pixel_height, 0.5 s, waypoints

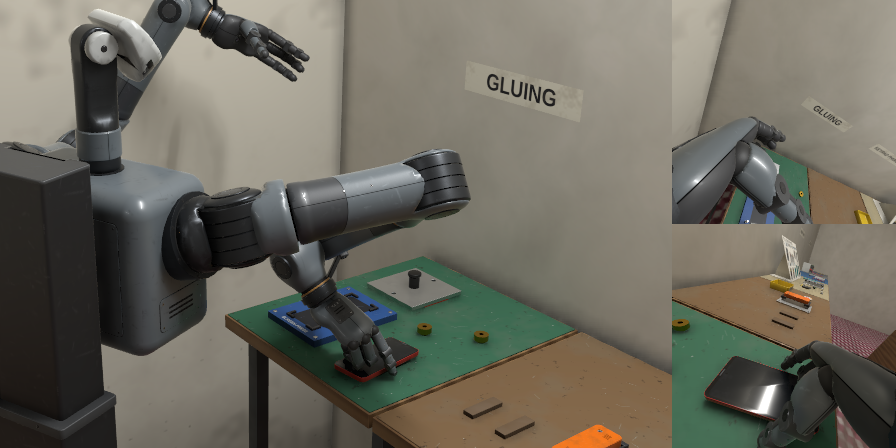R 78 847 1535, 27 94 23, 62 2 -78, 60, tips 17 -5 123, 28 98 125, 6 44 74, -13 41 66. L -91 389 1864, 68 39 -63, -56 -29 -78, 96, tips 17 13 122, 29 -106 123, 6 -107 125, -18 -107 121. Camera 866, 1 36 93, 100 -3 0

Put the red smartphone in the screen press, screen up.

R366358019500501500482t500514500i499492500m500500500r500500500 L281056477
